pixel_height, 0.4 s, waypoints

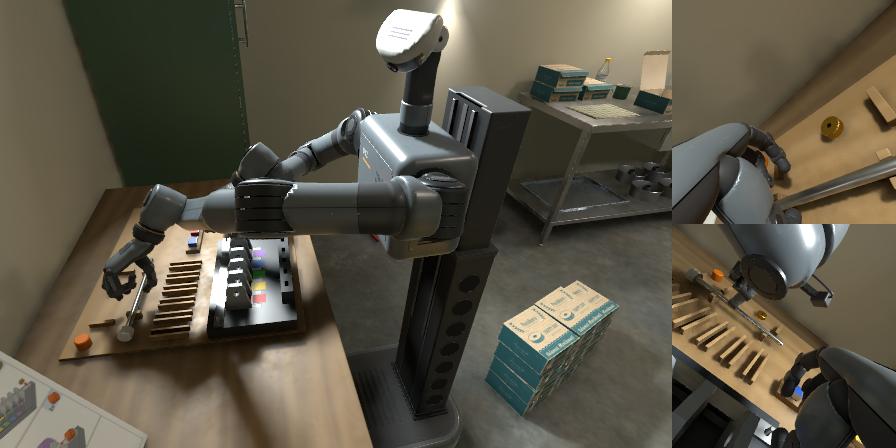R -289 590 828, -5 100 -2, -98 -5 -17, 19, tips 17 22 108, 26 71 109, 6 44 75, -13 40 67. L -446 625 623, 10 97 -24, 86 4 51, 24, tips 17 -20 116, 26 -77 120, 6 -45 90, -13 -40 66. Base. Camera 673, 1 56 83, 100 -2 0

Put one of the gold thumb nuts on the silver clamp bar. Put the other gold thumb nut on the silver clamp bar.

R222229082500500500501t500499500i500500500m500500500r500500499 L133292048500500500572t500533506i503471503m500438535r500500500 B500500500
